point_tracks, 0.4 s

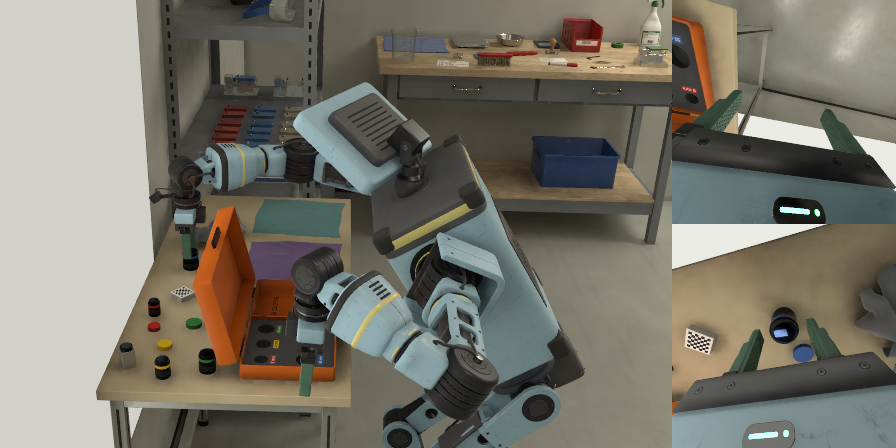R -377 62 2241, -2 91 42, 0 -42 91, 61. L -55 269 1602, -11 90 42, -1 42 -91, 110. Base. Camera 1052, 3 -91 -41
0: (186.1, 204.3, 2.191)
1: (186.0, 254.2, 2.205)
2: (190.9, 240.1, 2.278)
10: (311.6, 313.2, 1.552)
11: (303.7, 390.2, 1.543)
12: (306.5, 349.7, 1.661)
base: (0.000, 0.000, 0.000)

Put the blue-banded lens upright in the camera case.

0: (186.9, 211.0, 2.198)
1: (186.6, 260.6, 2.211)
2: (191.4, 246.4, 2.285)
10: (311.5, 313.1, 1.552)
11: (303.6, 390.1, 1.543)
12: (306.4, 349.7, 1.661)
